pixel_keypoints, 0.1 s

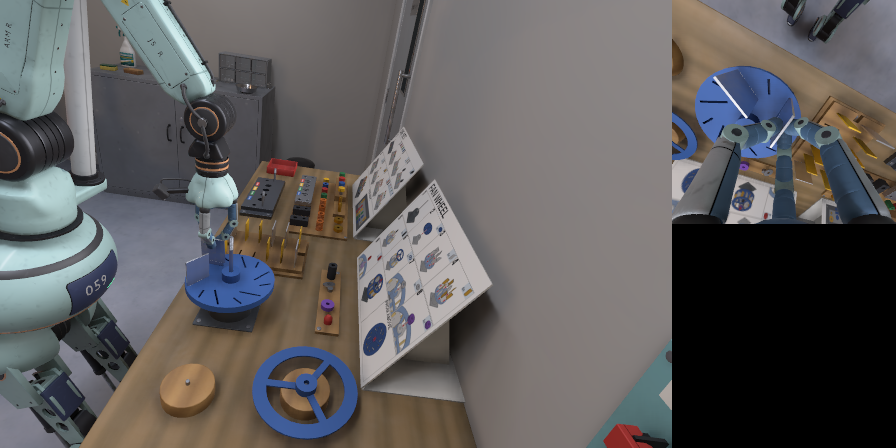R -252 33 768, -14 87 46, 9 -46 89, 0, tips 0 -10 146, 5 4 145, -5 3 146. Base. Camera 569, 14 -87 -47

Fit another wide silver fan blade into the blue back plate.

R377447504374533492381519514t500521487i476485480m524486480
